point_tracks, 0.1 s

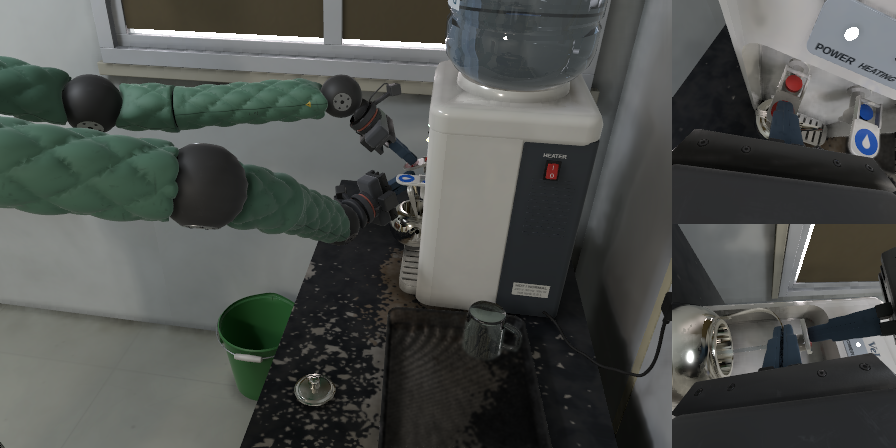R 164 -104 1359, 76 -51 41, -31 -83 -46, 2. L 163 -145 1332, 74 58 35, -1 53 -85, 0. Camera 825, 0 -85 -53
0: (368.6, 202.8, 1.310)
1: (409.4, 180.6, 1.364)
2: (406.9, 172.1, 1.354)
10: (370.4, 122.4, 1.290)
11: (409.9, 159.2, 1.324)
12: (409.0, 155.2, 1.340)

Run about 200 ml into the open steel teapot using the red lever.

0: (368.8, 202.7, 1.310)
1: (409.4, 180.1, 1.363)
2: (407.2, 172.3, 1.354)
10: (370.8, 123.2, 1.291)
11: (410.1, 160.0, 1.325)
12: (409.2, 156.0, 1.342)
